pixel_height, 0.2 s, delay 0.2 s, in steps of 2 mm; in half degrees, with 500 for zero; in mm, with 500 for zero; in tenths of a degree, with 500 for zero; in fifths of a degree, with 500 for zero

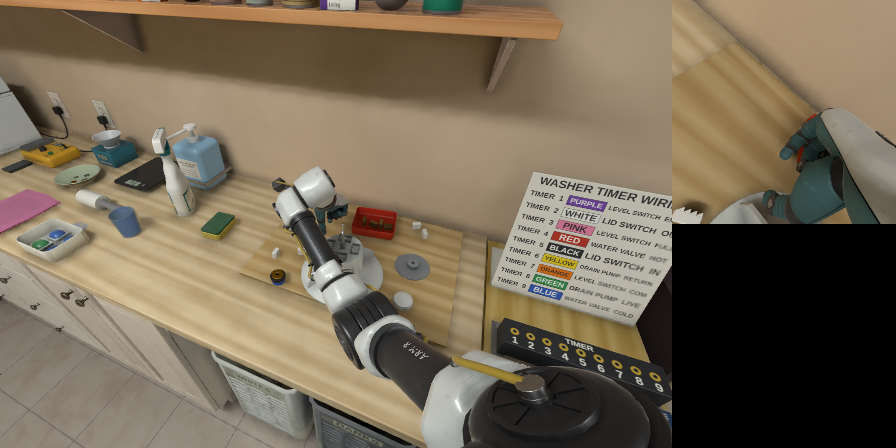R -25 552 648, 0 100 0, 31 0 95, 23, tips 15 21 124, 15 73 125, 7 44 74, -10 40 66, -21 39 60. Base. Head -35 40. Camera 1537, 0 65 76, 100 0 0

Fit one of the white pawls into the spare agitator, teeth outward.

R284236487500504500499t500500500i500499500m500500500r500500500l500500500 B500500500
